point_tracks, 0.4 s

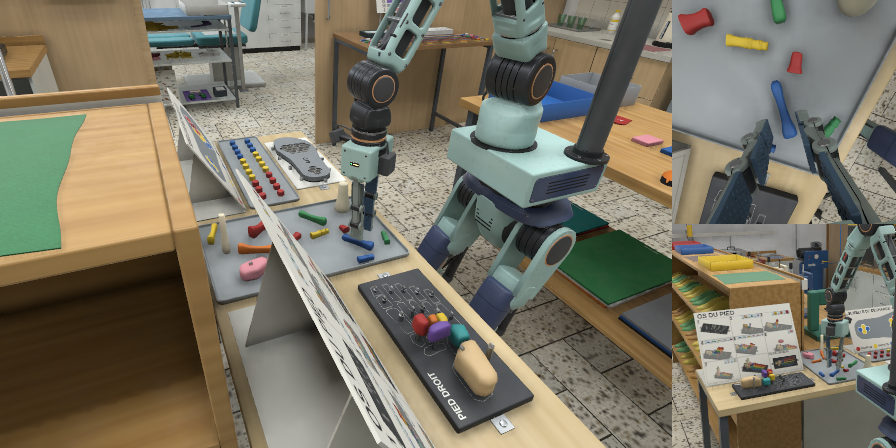R 53 2 858, -3 84 54, 52 -45 73, 30. Base. Camera 1389, 3 -83 -55
0: (365.2, 170.2, 0.792)
1: (355.3, 229.5, 0.840)
2: (366.9, 218.3, 0.876)
base: (0.000, 0.000, 0.000)

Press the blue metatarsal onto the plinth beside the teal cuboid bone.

0: (364.2, 171.2, 0.797)
1: (354.3, 230.1, 0.845)
2: (365.8, 218.8, 0.881)
